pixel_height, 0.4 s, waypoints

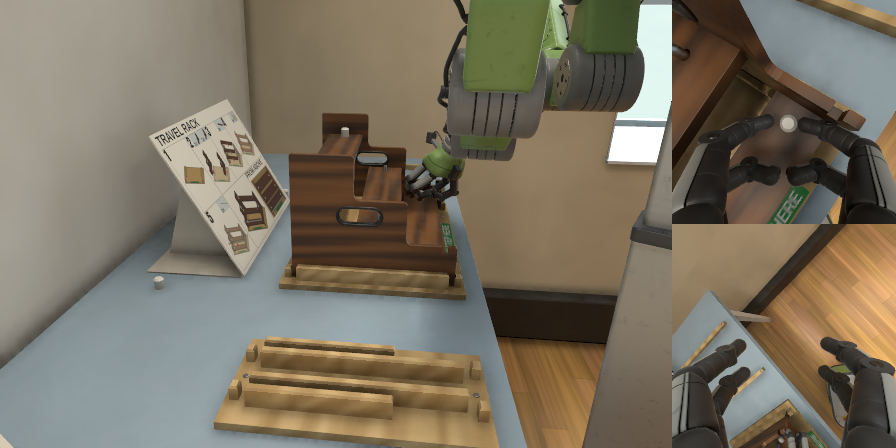R 471 210 1326, 4 95 31, 66 21 -73, 82, tips 18 -49 146, 18 49 147, -18 49 147, -18 -49 147. L 204 405 1142, -35 88 33, 88 19 43, 24, tips 18 21 138, 18 -18 144, -18 -11 109, -18 11 108. Base. Camera 458, 0 38 93, 100 0 0

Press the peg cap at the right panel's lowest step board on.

R519103247500500500501t500499500i500500500m500500500r500499500 L422193065499500500502t500500500i500498502m500499500r500500500 B500500500
